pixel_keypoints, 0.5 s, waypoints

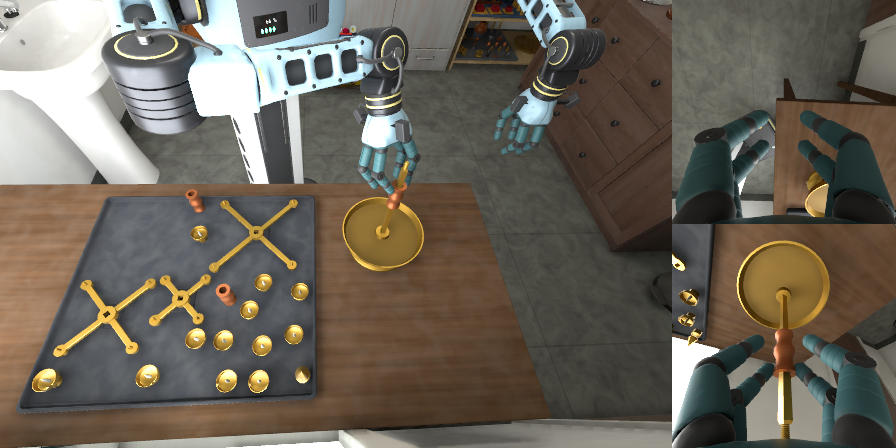R 108 -86 596, 19 79 58, 84 -44 31, 39, tips 19 -28 131, 19 28 131, -19 19 133, -19 -18 133. L 419 -198 744, -5 53 85, 9 85 -52, 32, tips 19 24 131, 19 -24 131, -19 -24 131, -19 24 131. Base. Camera 686, 5 -52 -85

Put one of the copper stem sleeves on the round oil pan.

R538404655533487639556468638i500501500m500488497r500512497 L701312499675390497666364502i500499500m500500500r500501500 B500500501
